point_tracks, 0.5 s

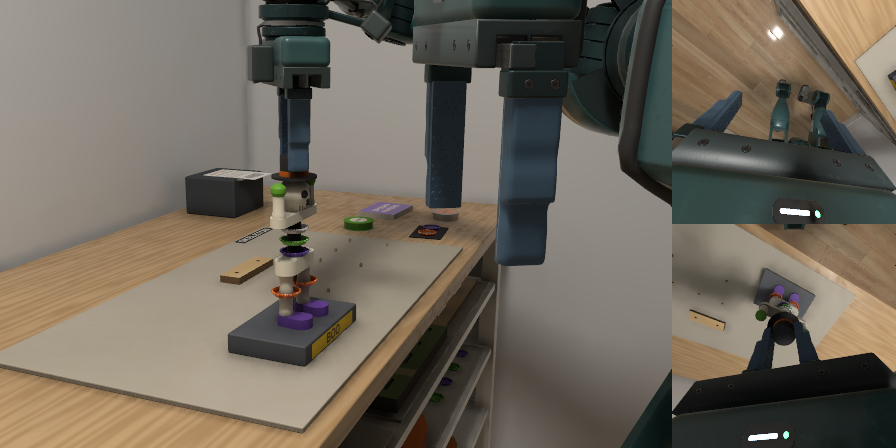R -44 -70 751, -1 97 23, 28 23 -93, 29. L 73 -8 376, 0 97 24, -14 -23 96, 110. Base. Camera 1165, 0 -97 -24
0: (292.8, 37.3, 0.723)
1: (287.9, 152.8, 0.774)
2: (298.4, 159.4, 0.728)
10: (487.8, -35.1, 0.348)
11: (440.8, 184.8, 0.438)
12: (524.0, 239.4, 0.313)
base: (0.000, 0.000, 0.000)

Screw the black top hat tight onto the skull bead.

0: (292.3, 37.3, 0.723)
1: (308.0, 154.3, 0.765)
2: (277.5, 157.9, 0.737)
10: (487.7, -35.4, 0.348)
11: (440.7, 184.7, 0.439)
12: (523.9, 239.1, 0.313)
